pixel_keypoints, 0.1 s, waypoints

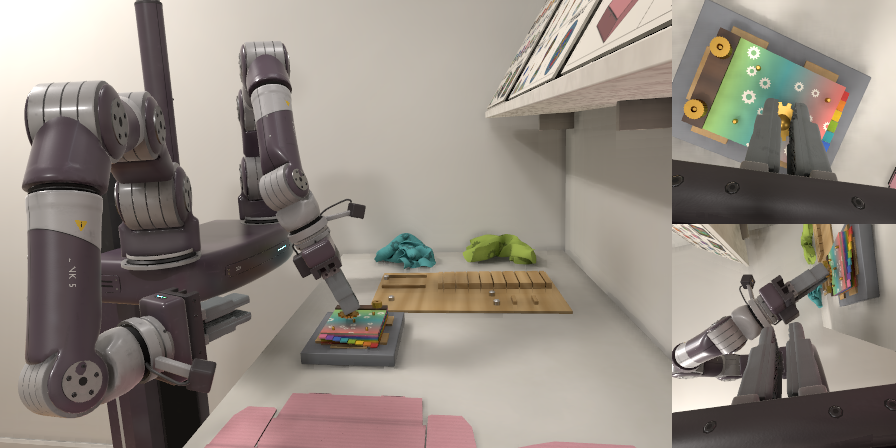R -128 109 684, 58 -18 79, 7 98 17, 12. L 22 134 900, 47 86 16, 4 16 -99, 13. Base. Camera 356, -6 -98 -16

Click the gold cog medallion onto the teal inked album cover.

R322673500399607501401642500 L483531503518623510516619496 B500500500
